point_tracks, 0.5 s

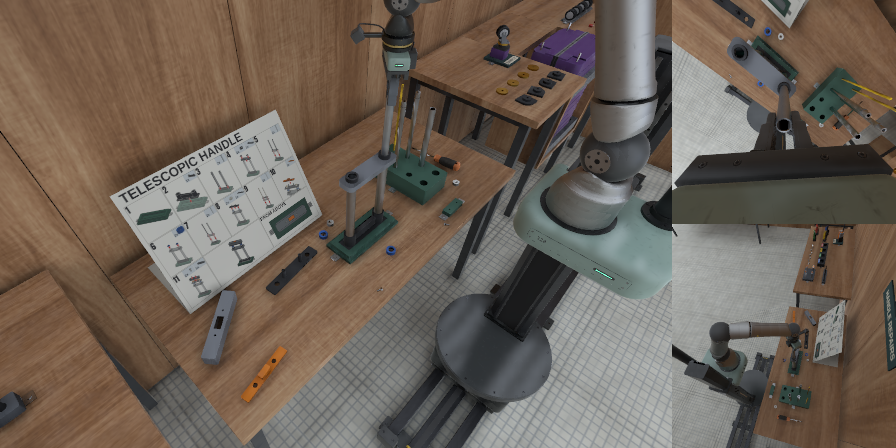R 132 -302 955, 0 67 74, -2 -74 67, 19. Base. Camera 1633, 0 -67 -74
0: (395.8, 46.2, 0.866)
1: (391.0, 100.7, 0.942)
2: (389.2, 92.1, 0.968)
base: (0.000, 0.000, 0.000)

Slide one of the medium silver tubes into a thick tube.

0: (390.9, 89.1, 0.940)
1: (386.4, 134.4, 1.022)
2: (385.6, 129.5, 1.037)
